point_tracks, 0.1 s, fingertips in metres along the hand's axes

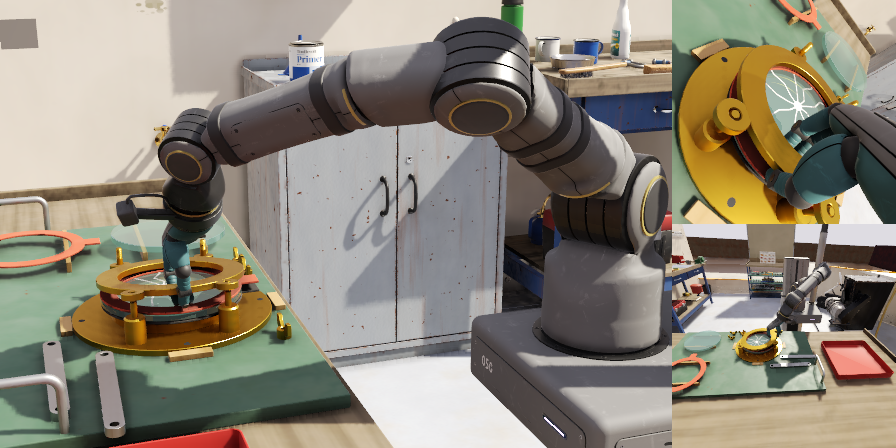R -181 88 1139, 5 98 18, -30 -16 94, 1, tips 13 33 101, 19 49 103, 4 45 102. Base. Camera 476, -1 -96 -29
0: (173.2, 197.6, 1.117)
1: (183.2, 300.1, 1.129)
2: (180.5, 296.0, 1.149)
3 thumb: (0.013, 0.033, 0.101)
4 index: (0.019, 0.049, 0.103)
5 middle: (0.004, 0.045, 0.102)
base: (0.000, 0.000, 0.000)

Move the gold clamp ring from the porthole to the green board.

0: (172.2, 193.9, 1.125)
1: (182.0, 296.5, 1.129)
2: (179.5, 293.7, 1.148)
3 thumb: (0.017, 0.056, 0.089)
4 index: (0.017, 0.035, 0.097)
5 middle: (0.004, 0.041, 0.100)
